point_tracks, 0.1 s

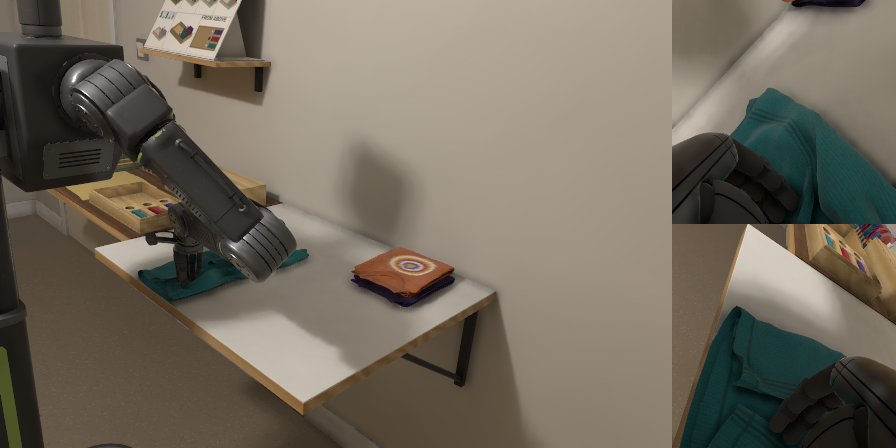R -344 127 1246, -4 96 27, -33 -27 90, 26, tips 13 20 104, 18 59 105, 3 59 105, -11 59 102, -24 61 91. L -236 91 1373, -8 93 35, -76 17 -62, 24, tips 13 -21 104, 17 -57 105, 3 -57 105, -10 -58 102, -23 -60 92. Base. Camera 1385, 7 -93 -35
0: (180.1, 228.2, 1.213)
1: (182.7, 283.3, 1.225)
2: (181.1, 275.7, 1.267)
3: (0.013, 0.020, 0.104)
4: (0.018, 0.059, 0.105)
5: (0.003, 0.059, 0.105)
6: (-0.011, 0.059, 0.102)
7: (-0.024, 0.061, 0.091)
10: (240.8, 214.1, 1.331)
11: (231.9, 261.6, 1.359)
12: (247.4, 257.9, 1.387)
13: (0.013, -0.021, 0.104)
14: (0.017, -0.057, 0.105)
15: (0.003, -0.057, 0.105)
16: (-0.010, -0.058, 0.102)
17: (-0.023, -0.060, 0.092)
base: (0.000, 0.000, 0.000)

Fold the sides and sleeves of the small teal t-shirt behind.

0: (180.2, 231.2, 1.215)
1: (182.9, 286.2, 1.227)
2: (181.2, 278.5, 1.269)
3: (0.012, 0.019, 0.104)
6: (-0.011, 0.058, 0.102)
10: (240.2, 214.9, 1.332)
11: (231.9, 262.5, 1.360)
12: (247.5, 258.6, 1.387)
13: (0.013, -0.020, 0.104)
15: (0.003, -0.058, 0.105)
16: (-0.011, -0.057, 0.102)
